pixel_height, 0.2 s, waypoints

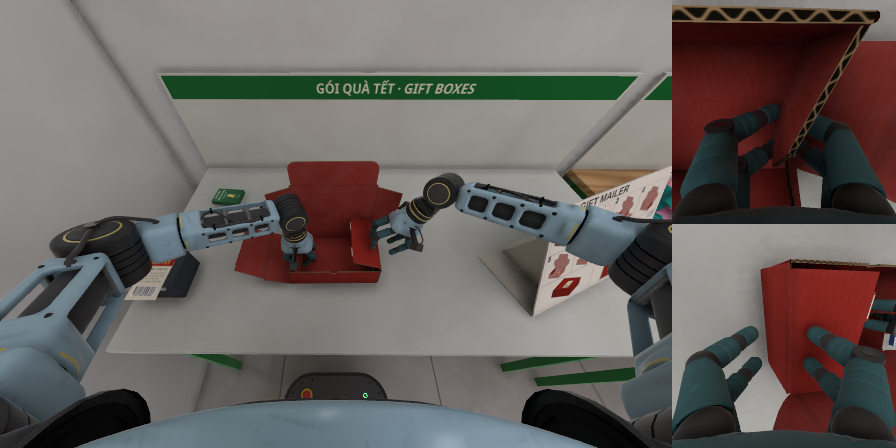R 128 525 344, -45 89 -1, -89 -45 -1, 48, tips 19 -33 131, 19 31 130, -19 29 130, -19 -33 131. L -107 601 340, -2 100 5, -100 -2 -1, 0, tips 17 4 128, 19 -9 128, -19 -4 127, -19 11 127. Base. Head 0 52. Camera 617, 0 79 62, 100 0 0

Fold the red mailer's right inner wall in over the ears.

R374245075500500496502t500500500i500502500m500505501r500500500 L300257011500500500501t501481488i500518492m500512494r500487494 B500500500 E499500
